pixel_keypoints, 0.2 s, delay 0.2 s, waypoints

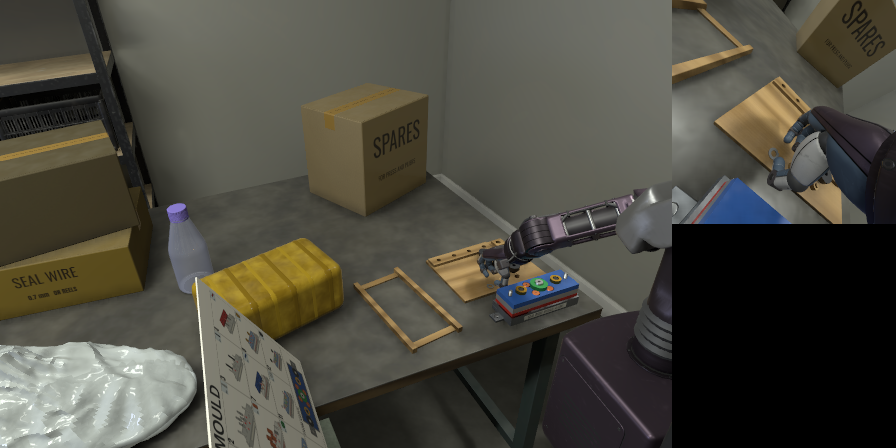R 364 134 1117, 7 85 52, -42 -45 79, 13, tips 14 21 90, 14 57 91, 5 36 62, -8 34 55, -18 33 50. Base. Camera 741, -7 -85 -52

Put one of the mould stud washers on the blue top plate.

R659526505659596502648582507t500500500i499502500m500500500r500500500l500500500 B500500500
